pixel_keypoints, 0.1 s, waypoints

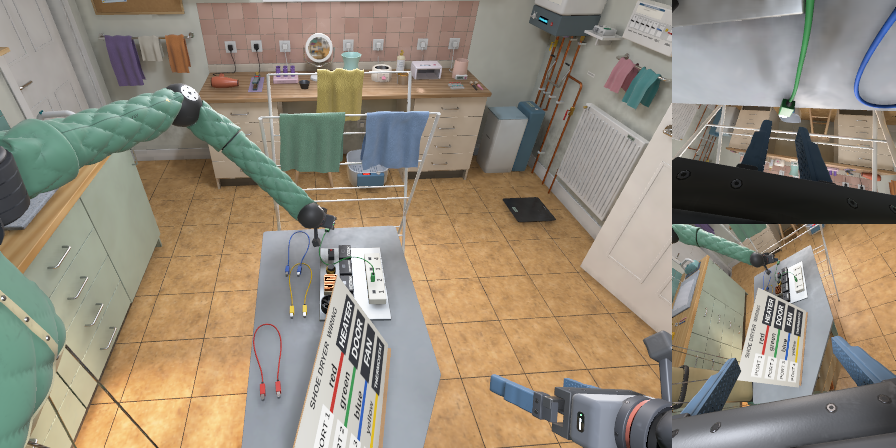R 258 209 503, -32 6 95, 94 16 31, 110. L -38 -3 1490, 22 12 97, -95 -20 24, 30. Base. Camera 1837, 1 -78 -63

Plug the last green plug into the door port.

R797802500658740500737744500 L483496517484500516496504516 B500500500
